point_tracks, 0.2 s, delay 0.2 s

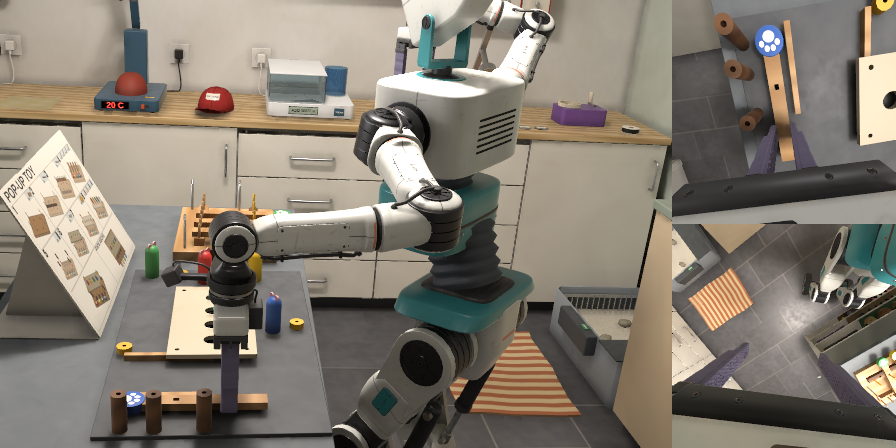R 201 -350 2089, -7 94 35, -58 24 -77, 128. L -160 260 1183, -7 94 35, -12 -35 93, 23. Base. Camera 693, 7 -94 -35
0: (415.6, 44.2, 2.047)
1: (424.9, 87.2, 2.146)
2: (396.3, 93.6, 2.032)
10: (229.7, 325.2, 1.141)
11: (228.2, 388.8, 1.203)
12: (228.1, 404.8, 1.163)
base: (0.000, 0.000, 0.000)

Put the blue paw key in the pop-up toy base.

0: (415.8, 44.2, 2.048)
1: (425.1, 87.2, 2.146)
2: (396.5, 93.6, 2.032)
10: (220.6, 287.5, 1.175)
11: (220.6, 355.1, 1.225)
12: (217.8, 361.6, 1.207)
